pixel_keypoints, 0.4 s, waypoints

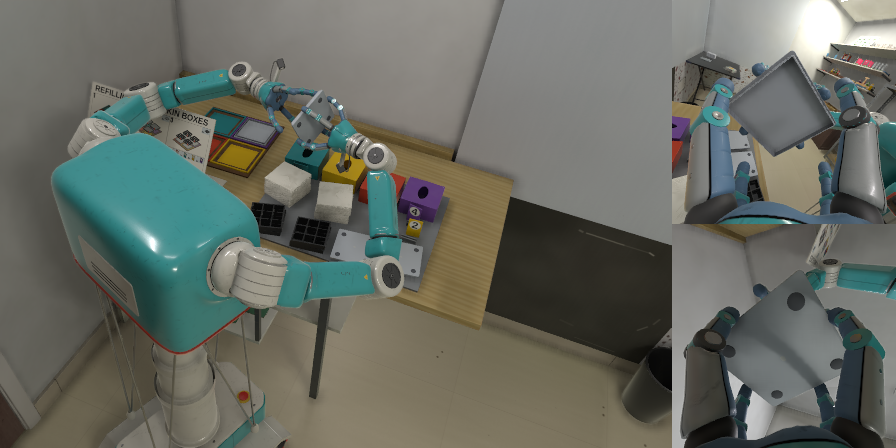R -53 -265 1430, -75 -51 42, -33 -25 -91, 117, tips 0 -67 124, 66 0 123, 0 64 124, -66 0 123. L -99 -295 1453, 74 52 -42, -14 -50 -85, 126, tips 0 73 123, 73 0 123, 0 -72 124, -72 0 123. Base. Camera 2023, 9 -71 -70

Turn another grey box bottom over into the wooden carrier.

R514377500487359495470330505t500507502i488502502m499490502r513502502 L443313488470314487480369489i500500500m500500500r500500500 B500500500
